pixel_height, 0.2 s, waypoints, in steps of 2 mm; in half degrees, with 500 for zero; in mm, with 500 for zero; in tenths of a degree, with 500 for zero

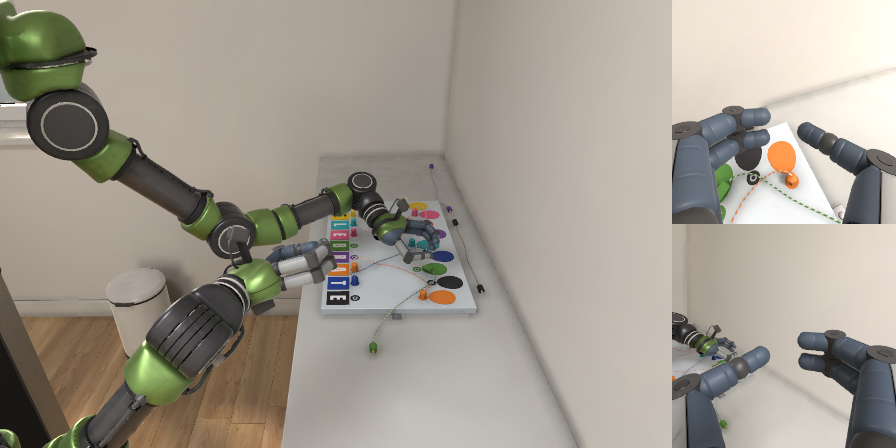R -27 383 606, 83 -13 54, 47 -32 -82, 25, tips 0 -22 129, 12 21 130, -12 21 131. L 213 615 942, 87 36 -35, -41 13 -90, 24, tips 0 21 129, 12 -20 130, -12 -20 131. Base. Camera 1629, -1 50 87, 100 3 0

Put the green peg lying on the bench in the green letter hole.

R323245623500500500501t500500500i500500500m500500500 L430255504494487512501t500500500i500500500m500500500 B500500500
